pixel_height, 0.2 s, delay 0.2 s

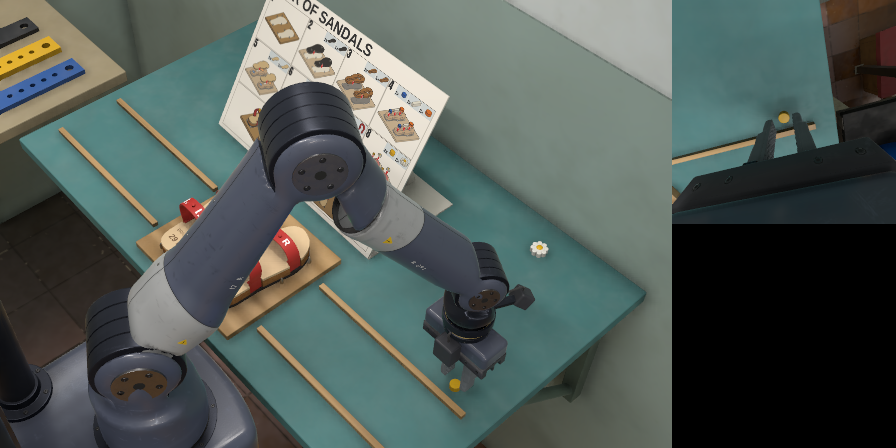R 175 1141 734, 0 100 1, 66 1 -75, 27. Base. Camera 1176, 0 75 67, 100 0 0

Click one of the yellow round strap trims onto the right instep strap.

R456374032499500500500
